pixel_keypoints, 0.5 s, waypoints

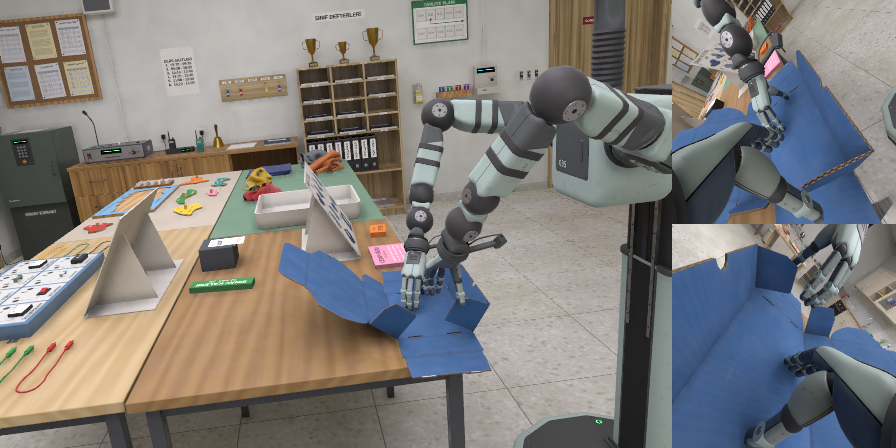R 207 186 1342, 8 97 24, -36 25 -90, 81, tips 13 -11 102, 18 89 104, 3 90 105, -11 90 102. L 244 155 1163, 13 97 20, 38 14 -92, 81, tips 13 10 103, 18 -89 104, 3 -90 106, -10 -90 102. Base. Camera 1355, -10 -96 -27

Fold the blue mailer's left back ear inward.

R580548505586605503577627508t502506501i500500500m499494501 L586536485598626491581604488t500494501i500507501m500509500r500510500 B500500500
